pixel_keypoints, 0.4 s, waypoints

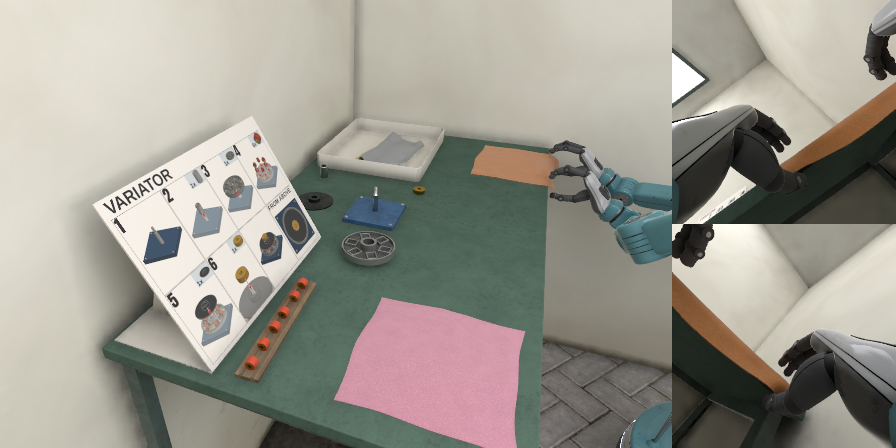R 674 -197 1470, -86 -8 51, -17 -90 -41, 44, tips 15 17 125, 21 79 126, 4 72 125. L 602 -110 1305, -82 -10 56, 17 90 40, 45, tips 15 -13 125, 21 -73 126, 4 -72 125. Base. Camera 565, 0 -86 -50

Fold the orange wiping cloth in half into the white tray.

R762403497718414495719392499t500507500i500491500m500492500 L767442499717452496718426501t500492500i500510500m500508500 B500500500
